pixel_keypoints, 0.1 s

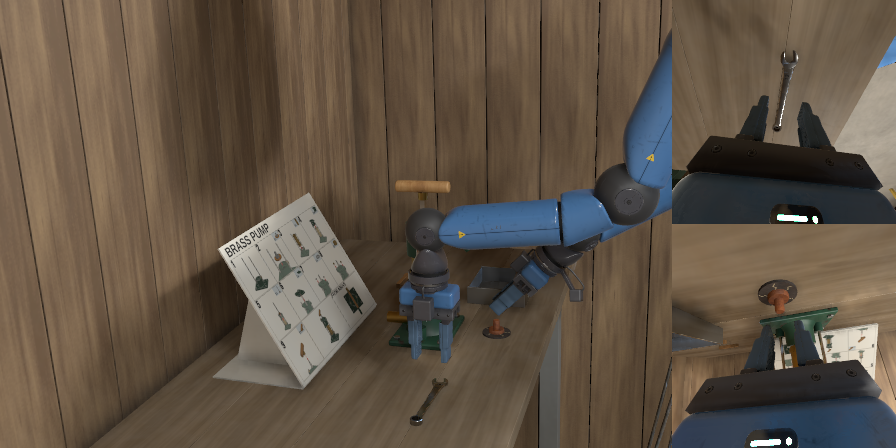R 335 162 1724, -61 66 44, -35 28 -90, 30. L 166 224 1474, 6 96 29, 92 6 -39, 42. Base. Camera 1497, -6 -96 -27

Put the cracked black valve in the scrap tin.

R702570503662617503658631504 L591593500
